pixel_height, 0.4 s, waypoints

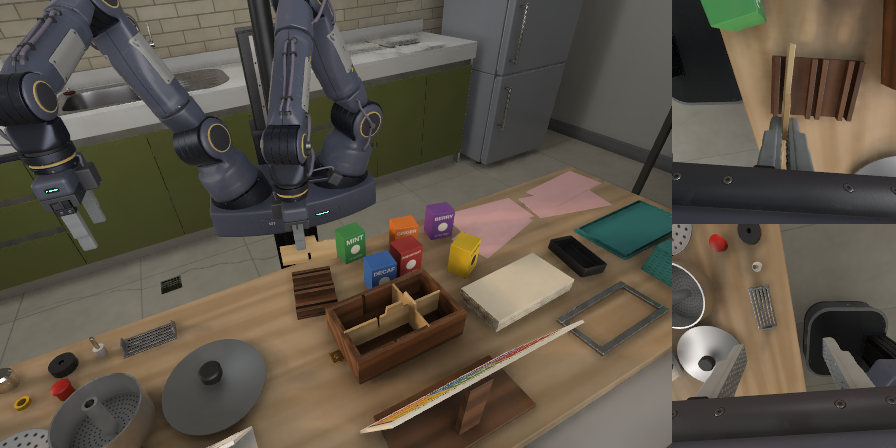R -450 347 509, 0 100 0, -34 1 94, 76. L -112 485 612, 0 100 0, 15 0 -99, 4. Base. Camera 599, -4 58 81, 100 7 0

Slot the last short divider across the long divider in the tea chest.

R092228252500500500500 L310235154499529498496
